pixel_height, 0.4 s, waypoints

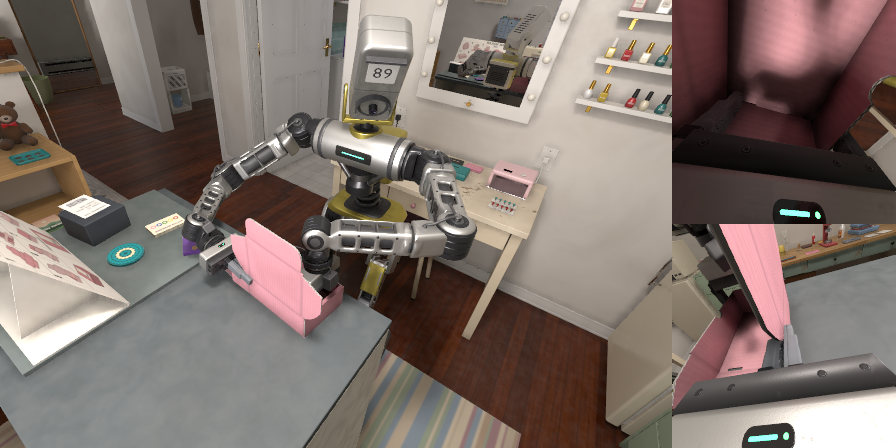R -166 609 576, 78 25 -58, -60 0 -80, 3. L 6 646 537, 7 100 -7, 58 2 82, 110. Base. Camera 670, 4 60 80, 100 -7 0

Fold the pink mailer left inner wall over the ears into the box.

R250279051502497499498 L324309017500495497499 B499500500
